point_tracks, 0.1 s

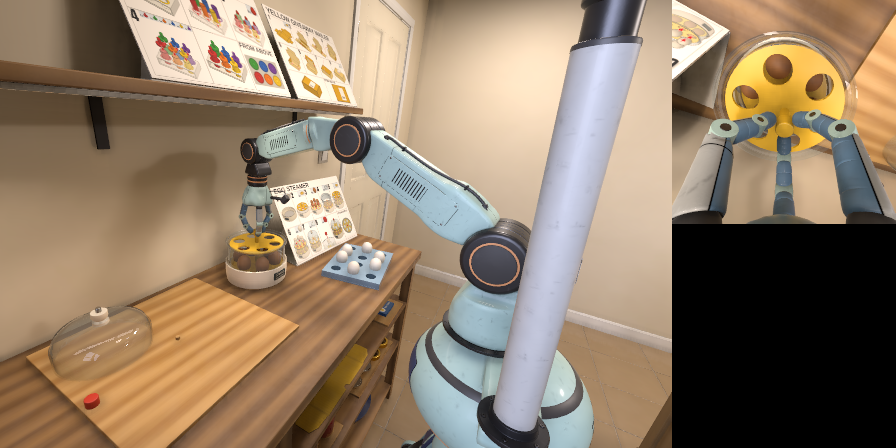R -254 19 987, -9 93 35, -62 22 -75, 23, tips 0 -19 146, 17 10 146, -17 10 146. Base. Camera 540, 8 -94 -34
0: (256.4, 193.0, 0.945)
1: (261.5, 227.5, 1.003)
2: (250.7, 230.6, 0.971)
3: (0.000, -0.019, 0.146)
4: (0.017, 0.010, 0.146)
5: (-0.017, 0.010, 0.146)
base: (0.000, 0.000, 0.000)

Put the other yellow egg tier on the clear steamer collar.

0: (258.9, 187.2, 0.940)
1: (268.2, 221.1, 1.011)
2: (248.4, 226.4, 0.952)
3: (0.000, -0.037, 0.146)
4: (0.033, 0.019, 0.146)
5: (-0.033, 0.019, 0.146)
